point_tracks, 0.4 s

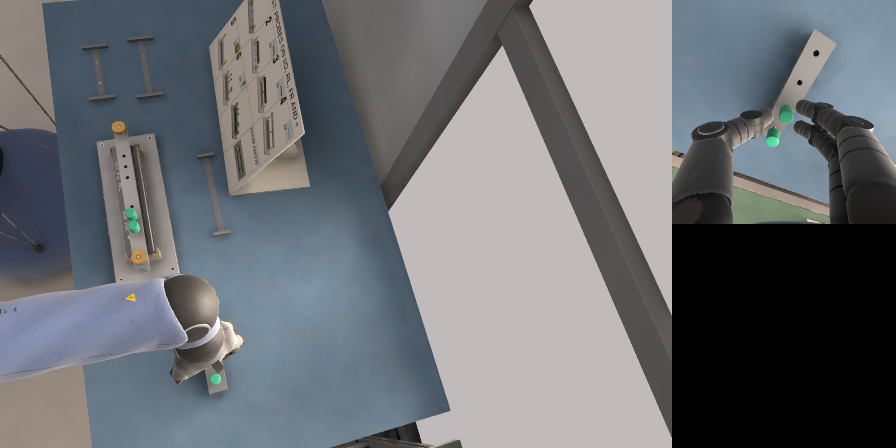R -247 258 1018, -16 34 92, 77 -55 34, 28, tips 0 -26 176, 15 24 178, -15 25 178. Base. Camera 2002, 16 -34 -93
0: (203.8, 347.6, 0.908)
1: (197.6, 363.1, 1.010)
2: (218.4, 347.6, 1.027)
3: (0.000, -0.026, 0.176)
4: (0.015, 0.024, 0.178)
5: (-0.015, 0.025, 0.178)
base: (0.000, 0.000, 0.000)

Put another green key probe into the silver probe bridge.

0: (203.7, 348.3, 0.917)
1: (197.7, 363.7, 1.020)
2: (218.5, 348.2, 1.036)
3: (0.000, -0.025, 0.176)
base: (0.000, 0.000, -0.001)
